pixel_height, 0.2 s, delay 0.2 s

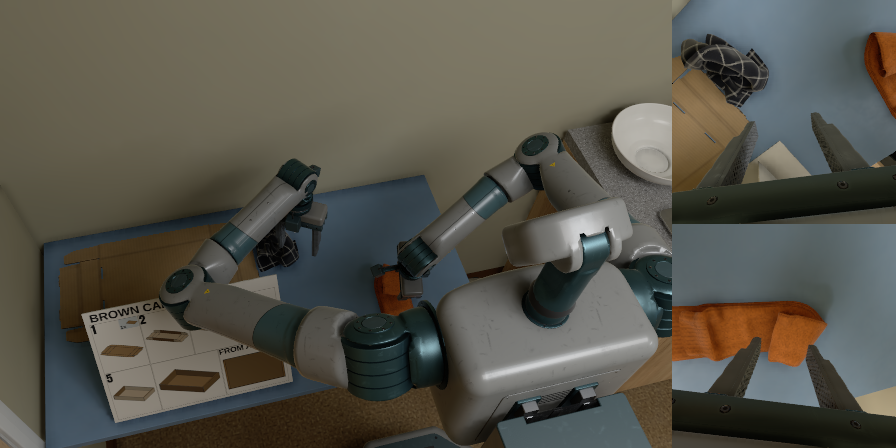R 222 1473 851, -1 96 30, -6 -30 95, 62. L -41 1373 894, 0 100 0, 96 0 -28, 74. Base. Camera 1550, 3 82 57, 100 -4 0

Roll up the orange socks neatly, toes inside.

R399277076468505500500 L298245177 B500500500
